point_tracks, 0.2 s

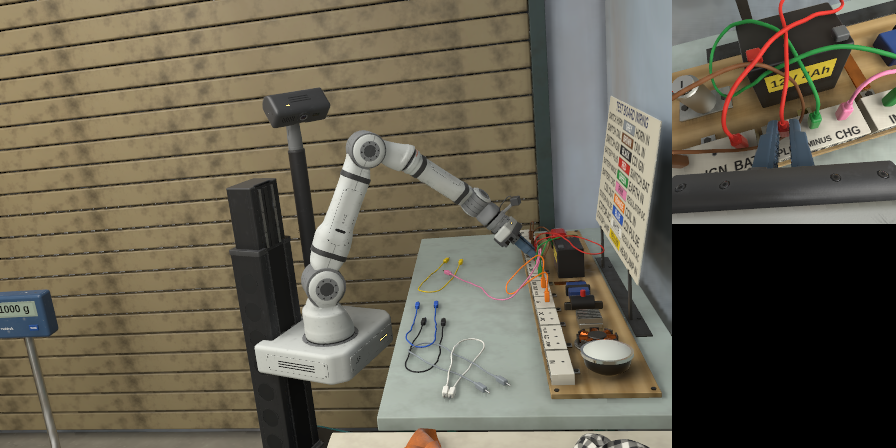R 573 86 2025, 74 67 -11, -39 28 -88, 11. Base. Camera 1534, -12 -96 -25
0: (501.4, 225.0, 2.038)
1: (533.7, 251.0, 2.038)
2: (532.2, 254.4, 2.011)
base: (0.000, 0.000, 0.000)

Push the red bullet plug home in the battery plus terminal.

0: (502.4, 224.7, 2.036)
1: (533.8, 252.0, 2.033)
2: (532.8, 254.2, 2.015)
